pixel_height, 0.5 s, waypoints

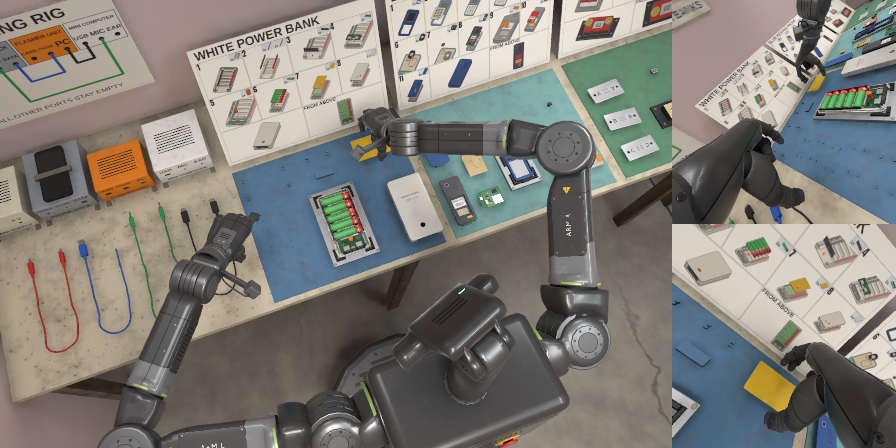R 76 1235 642, -1 100 1, -40 -1 92, 72, tips 15 4 124, 24 91 125, 6 90 125, -10 41 66, -21 39 60. L -200 1178 385, 9 97 24, -33 26 -91, 50, tips 15 -3 125, 16 -91 125, 7 -44 74, -10 -40 66, -22 -39 59. Base. Camera 1279, -1 94 33, 100 1 0

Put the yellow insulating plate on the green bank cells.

R373139038500506500499t500500500i500499499m500500500r500500500l500500500 L248236101500500500501t500500500m500500499r500500499l501500500 B500500500
